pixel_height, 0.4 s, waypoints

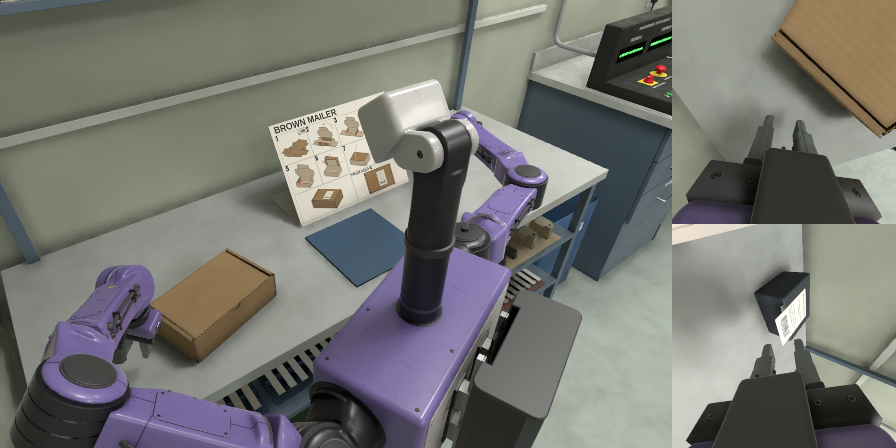R 327 730 1419, -12 57 81, -36 -79 50, 30. L -406 783 611, -21 97 16, 97 22 -11, 30. Base. Camera 856, 0 61 79, 100 1 0

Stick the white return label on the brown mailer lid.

R434141086512500509504 L137347073 B500500500
